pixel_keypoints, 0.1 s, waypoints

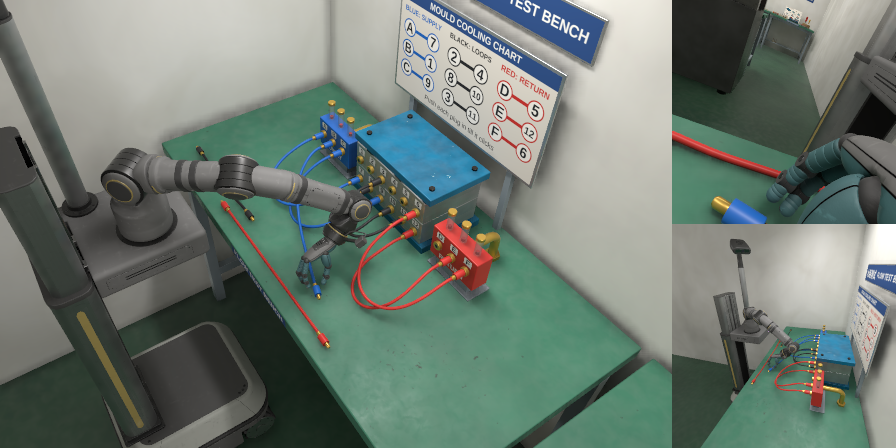R -51 145 1481, -1 93 37, -96 10 -26, 27, tips 13 19 105, 19 60 106, 5 59 105. Base. Camera 1190, 0 -69 -72

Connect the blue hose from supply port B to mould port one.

R478527504487591503472594504t500500500i500500500m500500500 B500500500
